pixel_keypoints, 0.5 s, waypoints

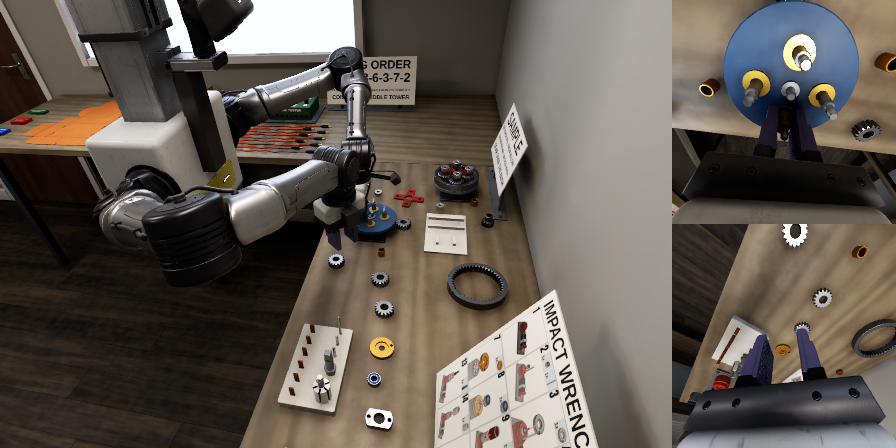R 14 29 861, 9 79 61, 82 -40 41, 32. L 67 -41 1132, 9 79 61, -22 61 -76, 17. Base. Camera 727, -8 -79 -61

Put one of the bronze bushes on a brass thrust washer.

R501449500 L520423501521486496524470506 B500500500
